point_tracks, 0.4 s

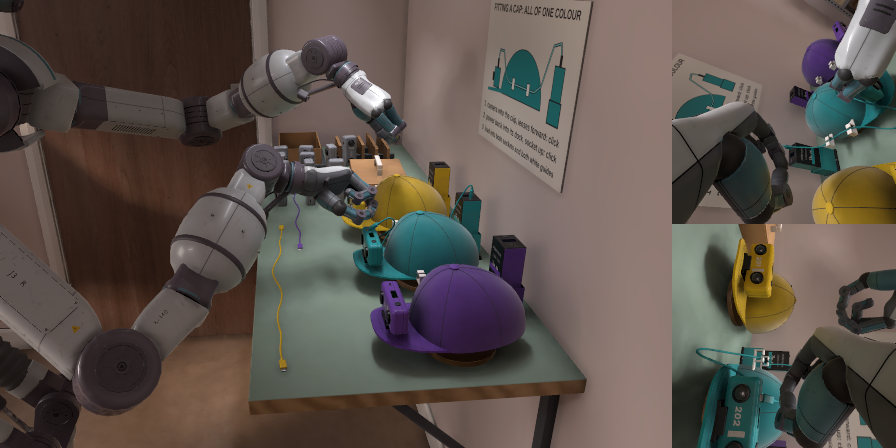R 78 -18 1162, 80 59 -12, 49 -52 70, 0, tips 24 50 133, 28 65 135, 9 56 79. L 130 -188 1294, 53 71 46, -46 -21 86, 0, tips 23 -50 133, 29 -66 135, 9 -55 86. Base. Camera 573, 0 -92 -39
0: (326.1, 180.0, 1.177)
1: (371.0, 216.5, 1.155)
2: (375.3, 211.5, 1.169)
3: (0.024, 0.050, 0.133)
4: (0.028, 0.065, 0.135)
5: (0.009, 0.056, 0.079)
10: (365.5, 97.4, 1.239)
11: (390.0, 139.8, 1.303)
12: (394.8, 140.5, 1.285)
13: (0.023, -0.050, 0.133)
14: (0.029, -0.066, 0.135)
15: (0.009, -0.055, 0.086)
base: (0.000, 0.000, 0.000)

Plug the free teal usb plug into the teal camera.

0: (329.1, 167.8, 1.153)
1: (370.1, 211.0, 1.143)
2: (375.5, 204.6, 1.164)
3: (0.024, 0.036, 0.133)
4: (0.026, 0.080, 0.135)
5: (0.009, 0.055, 0.088)
10: (365.5, 97.4, 1.239)
11: (390.0, 139.8, 1.303)
12: (394.8, 140.6, 1.285)
13: (0.024, -0.051, 0.132)
14: (0.028, -0.065, 0.135)
15: (0.009, -0.054, 0.085)
